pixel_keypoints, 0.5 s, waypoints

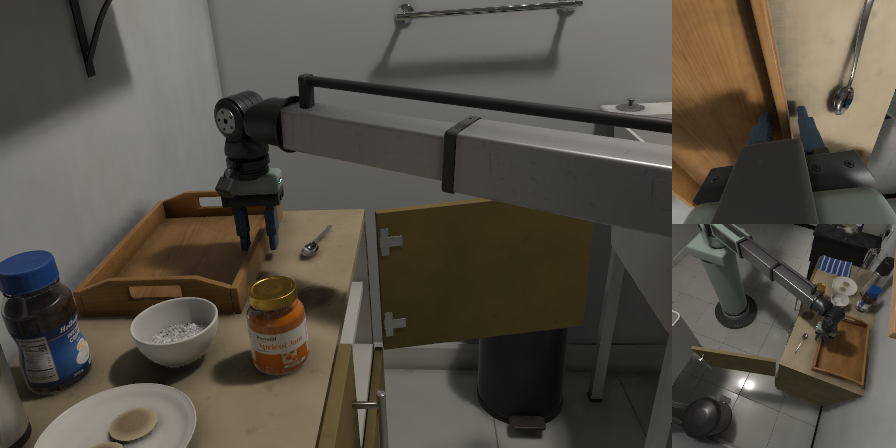R -130 29 1033, 8 91 41, 99 -4 -11, 38. Camera 1277, -8 -91 -41

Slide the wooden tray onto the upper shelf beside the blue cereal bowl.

R415436505419534503430534507
